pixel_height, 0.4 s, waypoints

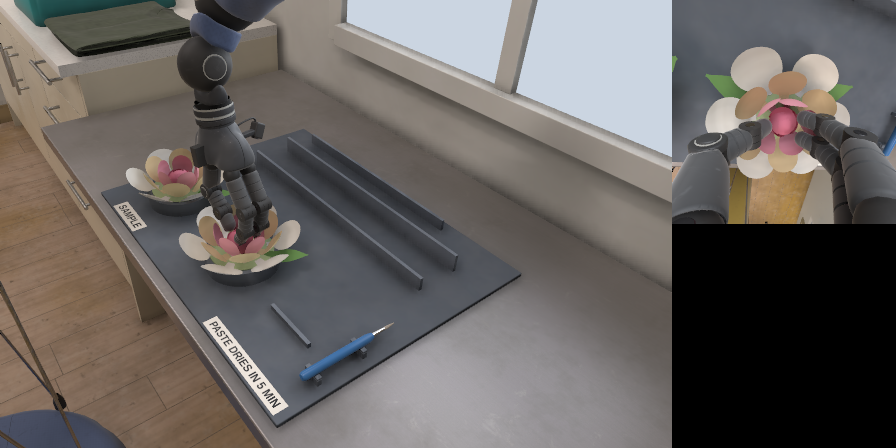R -147 550 733, 12 98 -13, 70 -17 -69, 31, tips 0 -27 176, 15 26 178, -15 26 178. Base. Camera 634, 2 60 80, 100 -3 0

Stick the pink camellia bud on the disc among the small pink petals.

R234198135500500500510t500494500i500506500m500507500 B500500500
